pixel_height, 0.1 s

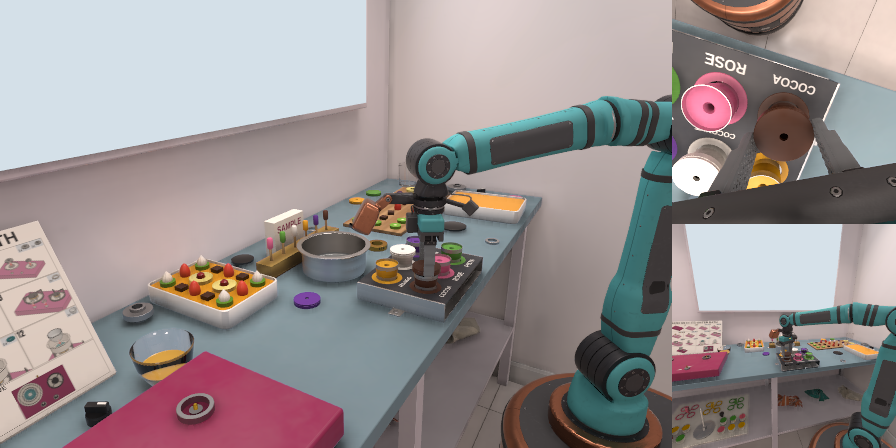R 186 425 929, 0 100 0, -4 0 -100, 60. Base. Camera 524, -1 33 94, 100 2 0

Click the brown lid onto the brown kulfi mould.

R425270083500500500490 B500500500
